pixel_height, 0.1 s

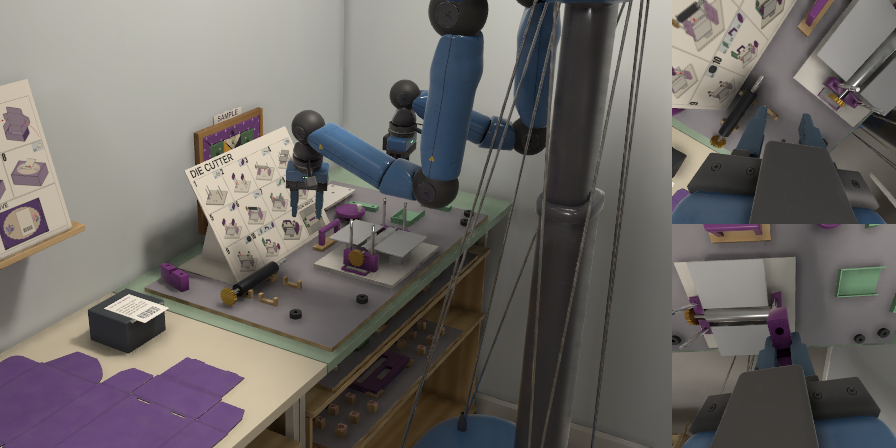R 171 805 2165, -2 100 2, 38 -1 92, 21. L -59 813 1972, -2 98 20, 100 4 -6, 46. Base. Camera 1001, 0 39 92, 100 -1 0

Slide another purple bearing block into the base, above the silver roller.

R395183190498514498479 L282217177504486500500 B500500500
